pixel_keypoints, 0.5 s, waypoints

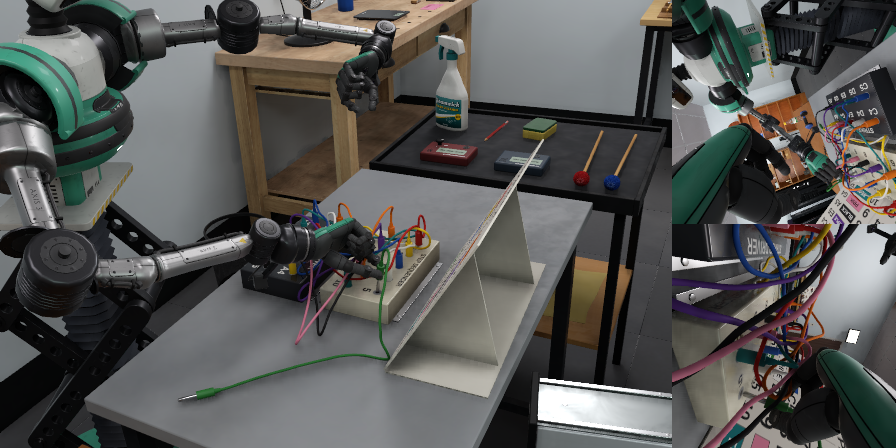R 73 79 1260, 87 50 1, 31 -55 78, 2, tips 15 34 125, 16 58 125, 6 45 63, -10 43 56, -22 42 51. L 58 -248 1505, 27 77 -58, 96 -17 21, 8, tips 15 -30 124, 15 -63 125, 6 -43 74, -10 -40 66, -22 -39 59. Base. Camera 1550, -7 -89 -46

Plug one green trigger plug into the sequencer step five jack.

R481519503538573505540564501t502516495i503486495m500500500r500500500l501500500 L511270500534323501519326500t500500500i500500501m500500500r500500499l501499499 B500500500
